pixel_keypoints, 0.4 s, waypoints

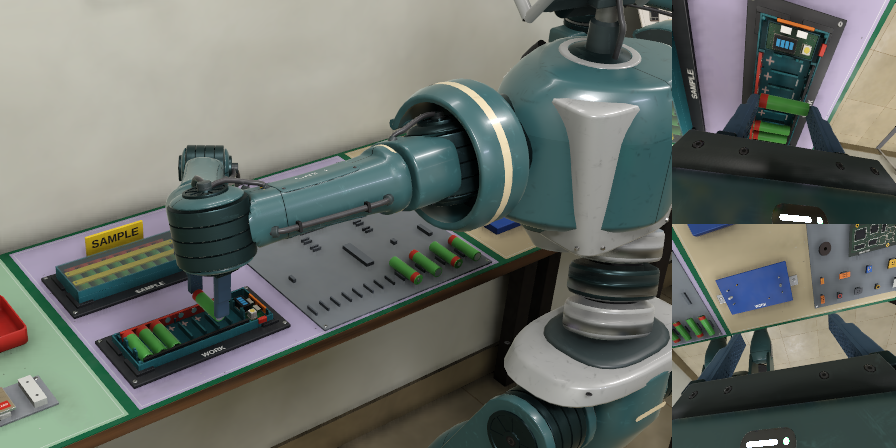R 405 -226 1793, -4 86 52, 80 -28 52, 110. L -184 104 1500, -5 86 52, 60 44 -67, 63. Base. Camera 934, 5 -86 -52

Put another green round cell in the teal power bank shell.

R744204500 L341521490355646492331608488 B500500500
